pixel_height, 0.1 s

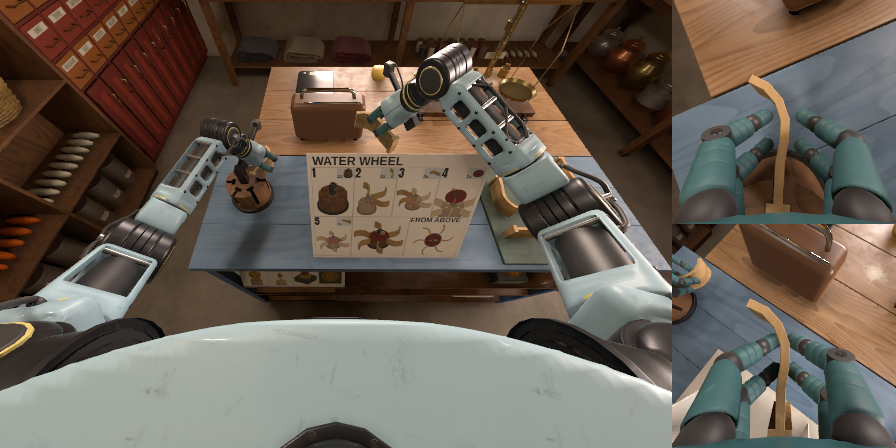R 114 406 508, -32 84 44, 81 0 58, 3, tips 19 -10 131, 19 10 131, -19 9 130, -19 -10 131. L -233 568 528, 17 89 43, 91 2 -41, 23, tips 19 20 131, 19 -20 131, -19 -20 131, -19 20 131. Base. Camera 633, 0 89 46, 100 0 0

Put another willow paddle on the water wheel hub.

R378124228500500500497t501518491i499465475m499468479r499535475 L262154102500502499499t500501500i500500500m500500500r500500500 B500500500
